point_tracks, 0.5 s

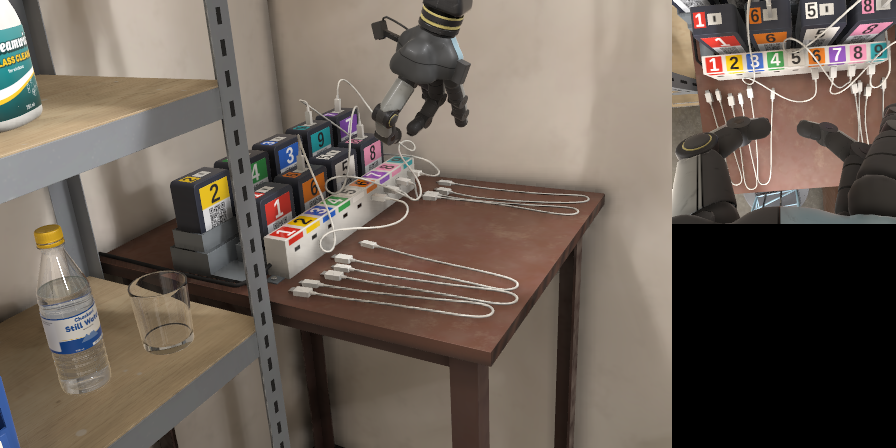R 104 -138 1108, -23 79 57, 63 -32 70, 31, tips 0 -28 158, 30 125 156, 0 26 160, -30 125 157. Base. Camera 484, -9 -92 -37
0: (424.8, 64.1, 1.040)
1: (391.9, 138.5, 1.090)
2: (410.6, 130.7, 1.126)
3: (0.000, -0.028, 0.158)
4: (0.030, 0.125, 0.156)
5: (0.000, 0.026, 0.160)
6: (-0.030, 0.125, 0.157)
base: (0.000, 0.000, 0.000)

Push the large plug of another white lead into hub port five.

0: (414.7, 75.3, 1.051)
1: (386.9, 147.7, 1.111)
2: (415.2, 142.0, 1.135)
3: (0.000, -0.030, 0.158)
5: (0.000, 0.027, 0.160)
6: (-0.030, 0.124, 0.156)
